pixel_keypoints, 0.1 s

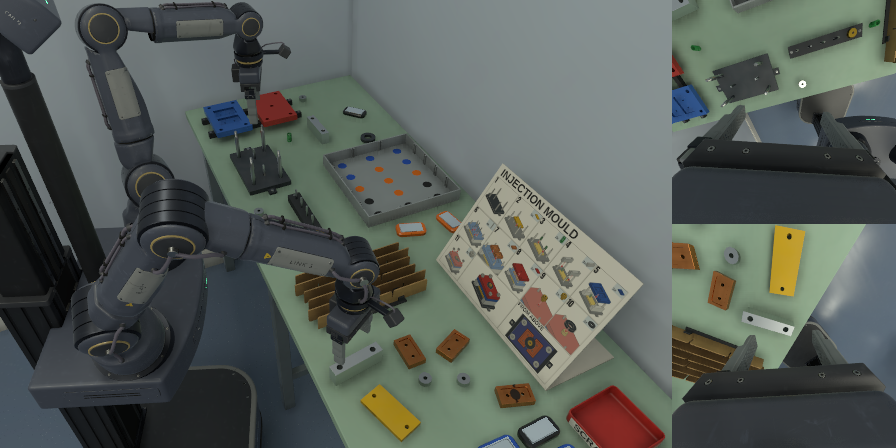R 32 229 1100, 0 74 67, -57 55 -61, 80. L -208 -300 1448, 0 74 67, 6 67 -74, 110. Base. Camera 1058, 0 -74 -67

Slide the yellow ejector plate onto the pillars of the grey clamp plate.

R541654489554687487521736493 L413259500
